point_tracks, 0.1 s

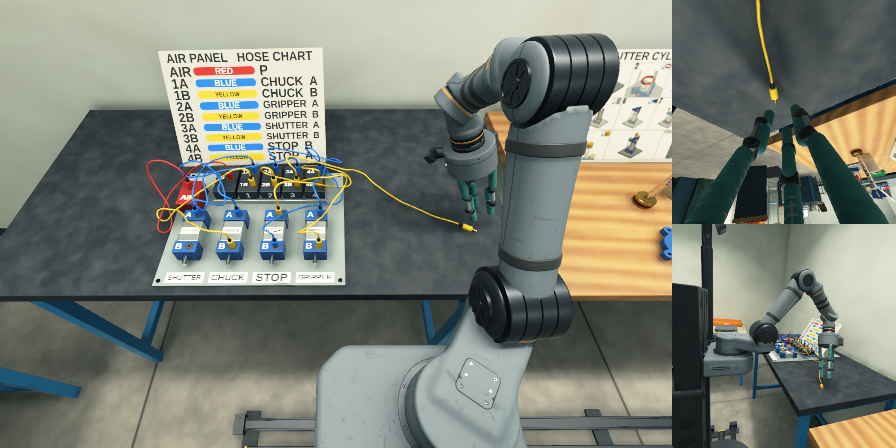R 345 -34 779, 40 65 64, -11 -67 74, 32. Base. Head 0 55. Camera 689, 0 -57 -82
0: (472.0, 171.2, 0.702)
1: (483.4, 215.7, 0.760)
2: (474.1, 202.1, 0.798)
base: (0.000, 0.000, 0.000)
head: (-0.002, 0.960)

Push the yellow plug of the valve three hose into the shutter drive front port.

0: (461.7, 175.0, 0.719)
1: (479.0, 218.5, 0.767)
2: (471.0, 205.7, 0.807)
